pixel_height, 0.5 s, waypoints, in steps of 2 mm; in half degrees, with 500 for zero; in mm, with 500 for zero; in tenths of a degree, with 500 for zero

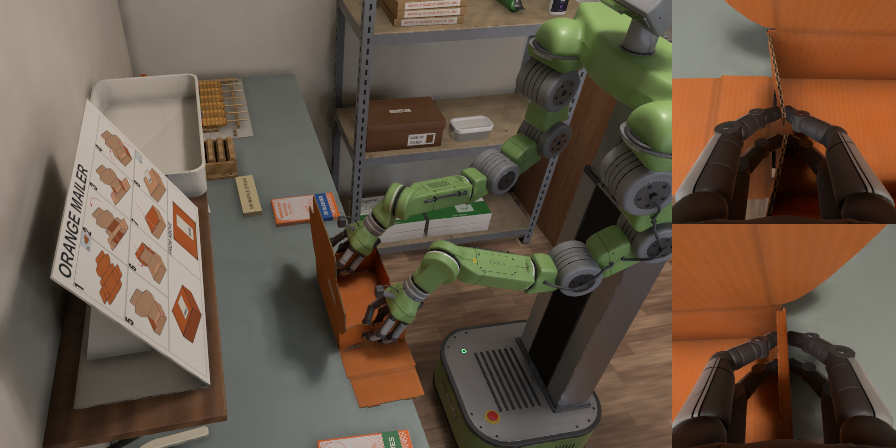R 19 1070 1069, -65 74 -14, -21 0 98, 3, tips 18 -10 144, 18 8 144, -18 9 145, -18 -10 144. L 115 1082 861, -56 82 -12, -22 -1 97, 0, tips 19 4 146, 18 -10 146, -18 -6 145, -18 7 146. Base. Camera 1889, 2 66 75, 100 -3 0

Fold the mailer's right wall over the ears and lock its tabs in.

R331265408505500477497t500521489i500471484m500469479r500527483 L370335398499500500500t499489494i500519490m500520491r500480491 B500500500
